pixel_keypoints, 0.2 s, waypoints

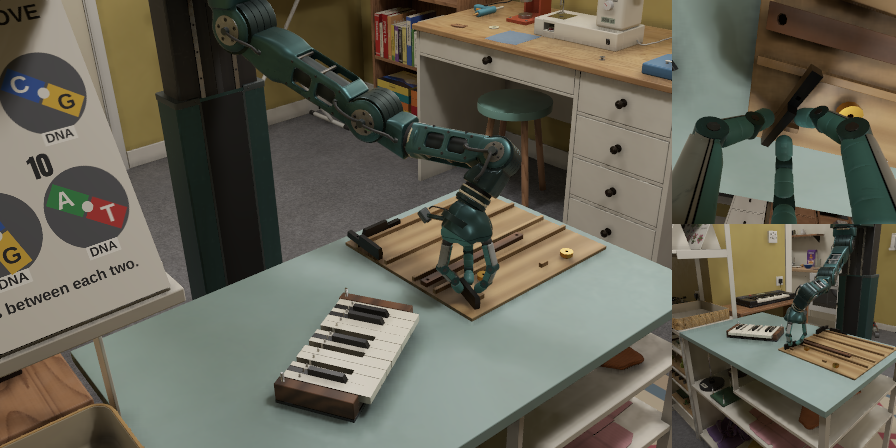R 248 109 1452, 9 93 37, 93 -21 29, 24, tips 0 -20 153, 18 10 153, -18 10 153. Base. Camera 836, -6 -88 -47

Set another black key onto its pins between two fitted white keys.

R629499501621591502640584501t500500500i500500500m500500500 B500500500
